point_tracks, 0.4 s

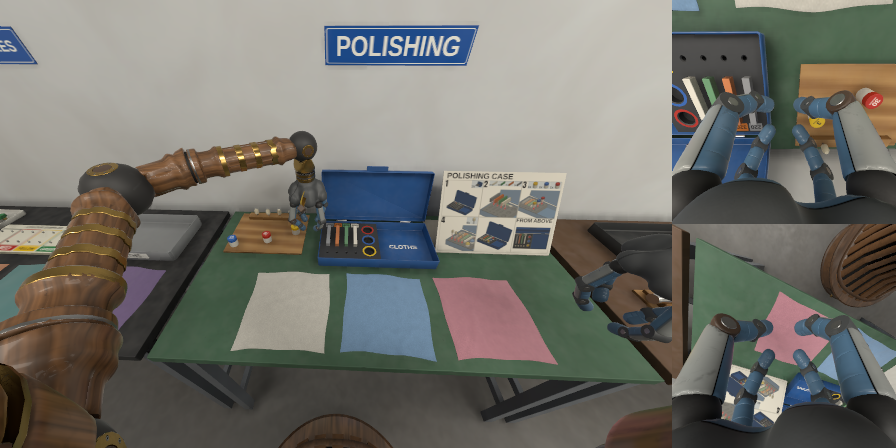R 540 169 441, 0 75 66, -93 -25 28, 50, tips 0 -35 179, 34 0 179, 0 34 179, -34 0 179. L -94 -7 818, 0 75 66, -74 45 -51, 45, tips 0 33 179, 33 0 179, 0 -32 179, -32 0 179. Base. Camera 1499, 0 -75 -66
0: (670.0, 272.3, 0.361)
1: (632.7, 315.6, 0.431)
2: (587.6, 302.9, 0.451)
3: (0.000, -0.035, 0.179)
4: (0.034, 0.000, 0.179)
5: (0.000, 0.034, 0.179)
6: (-0.034, 0.000, 0.179)
10: (306.6, 193.6, 0.739)
11: (302.1, 225.1, 0.802)
12: (316.3, 217.2, 0.835)
13: (0.000, 0.033, 0.179)
14: (0.033, 0.000, 0.179)
15: (0.000, -0.032, 0.179)
16: (-0.032, 0.000, 0.179)
base: (0.000, 0.000, 0.000)

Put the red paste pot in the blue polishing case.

0: (669.7, 271.9, 0.361)
1: (632.7, 315.4, 0.431)
2: (587.4, 302.6, 0.451)
10: (280.0, 192.3, 0.742)
11: (277.6, 223.9, 0.804)
12: (292.7, 216.1, 0.837)
15: (0.001, -0.032, 0.179)
16: (-0.032, 0.000, 0.178)
